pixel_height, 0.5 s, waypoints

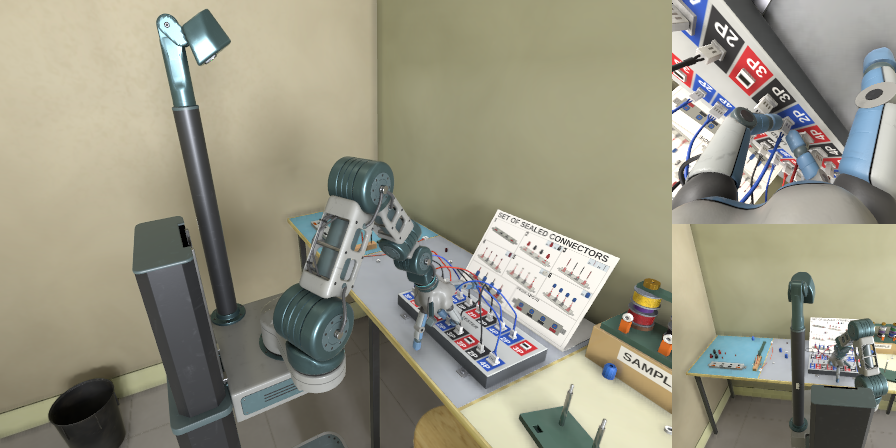R 280 664 828, 45 87 22, -48 2 88, 14, tips 0 -16 157, 119 0 142, 0 17 157, -119 0 142. Base. Camera 731, -2 40 92, 100 5 0

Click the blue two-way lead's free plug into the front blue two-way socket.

R444310093491500520501t500499501i504500497m500500500r488500490 B500500500
